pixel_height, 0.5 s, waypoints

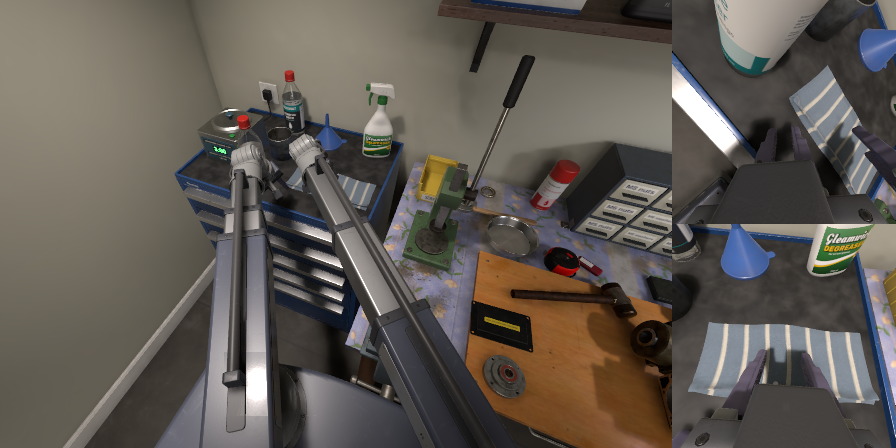R -26 651 751, 23 82 53, 92 0 -40, 48. L -174 664 694, 18 87 46, 73 -43 52, 20. Camera 758, 0 77 64, 100 0 0

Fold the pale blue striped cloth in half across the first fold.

R328182064448499522500 L281189094
